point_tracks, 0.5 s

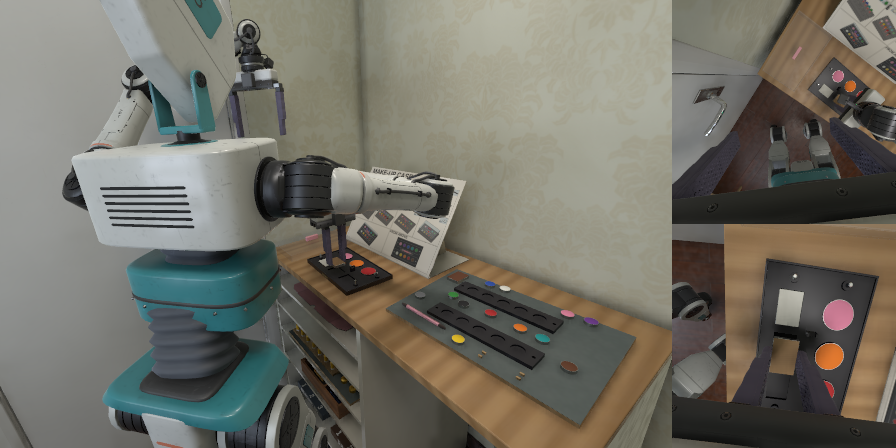R 0 107 983, 7 94 33, 87 -22 44, 35. L -224 -276 960, 7 94 33, 97 2 -25, 128. Base. Camera 480, -7 -94 -33
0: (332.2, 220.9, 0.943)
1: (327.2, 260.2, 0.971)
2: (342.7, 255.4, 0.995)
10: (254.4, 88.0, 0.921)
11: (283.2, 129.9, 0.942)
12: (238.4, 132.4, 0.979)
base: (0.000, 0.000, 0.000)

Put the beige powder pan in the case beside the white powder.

0: (332.1, 224.4, 0.946)
1: (328.4, 262.9, 0.976)
2: (341.3, 258.8, 0.996)
10: (254.4, 88.0, 0.921)
11: (283.2, 129.8, 0.941)
12: (238.5, 132.4, 0.979)
